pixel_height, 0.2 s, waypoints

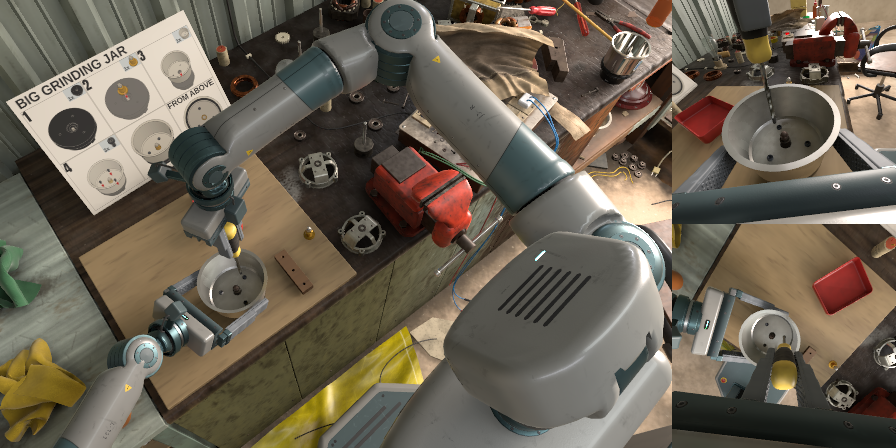R -192 862 432, -1 100 -1, 40 1 91, 29. L -202 1011 405, 52 50 69, 80 0 -60, 122. Base. Camera 1080, 0 88 48, 100 0 0

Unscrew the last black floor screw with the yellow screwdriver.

R230241221500572500471 L237286069500500500490 B500500500
